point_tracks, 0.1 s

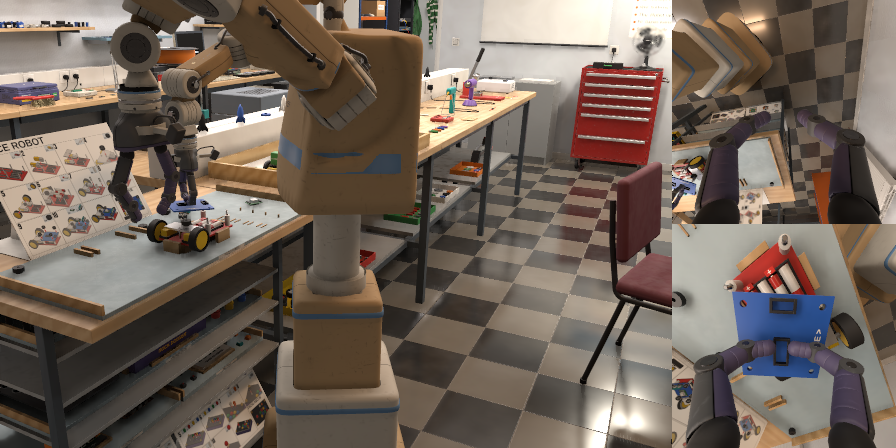R -379 -51 1642, -1 95 31, 46 29 -84, 12, tips 0 -17 130, 0 12 131. L -281 -23 957, -2 95 32, -58 25 -78, 31, tips 0 24 146, 0 -23 147. Base. Camera 588, 2 -95 -32
0: (185.1, 157.7, 1.604)
1: (186.2, 201.8, 1.655)
2: (189.6, 205.0, 1.628)
3: (0.000, -0.017, 0.130)
4: (0.000, 0.012, 0.131)
10: (141.4, 128.3, 0.918)
11: (134.1, 211.8, 0.938)
12: (161.2, 203.8, 0.977)
13: (0.000, 0.024, 0.146)
14: (0.000, -0.023, 0.147)
base: (0.000, 0.000, 0.000)

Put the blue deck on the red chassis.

0: (188.2, 158.3, 1.604)
1: (188.8, 203.2, 1.648)
2: (193.2, 204.8, 1.635)
3: (0.000, -0.008, 0.125)
4: (0.000, -0.001, 0.123)
10: (141.3, 128.4, 0.918)
11: (133.8, 211.9, 0.937)
12: (161.1, 203.9, 0.977)
14: (0.000, -0.024, 0.147)
